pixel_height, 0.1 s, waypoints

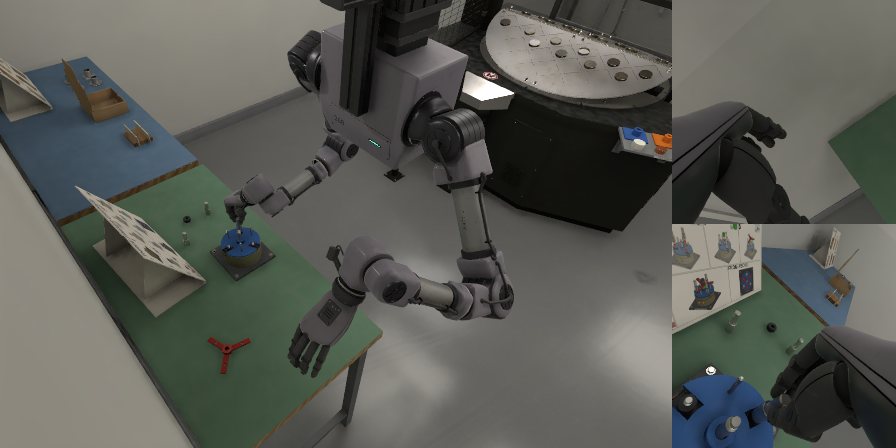R -288 1057 1008, -2 100 0, -81 -1 59, 6, tips 15 33 124, 21 54 125, 5 53 125, -12 43 56, -28 40 51. L 3 784 413, 0 100 0, 74 0 68, 96, tips 15 12 123, 26 -105 124, 5 -106 125, -16 -106 122, -40 -102 103. Base. Camera 1193, 4 72 69, 100 -5 0

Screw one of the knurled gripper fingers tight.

R236218136501585499494t502512497i500495498m500495498r500500500l500499501 L316340409500500500500 B500500500
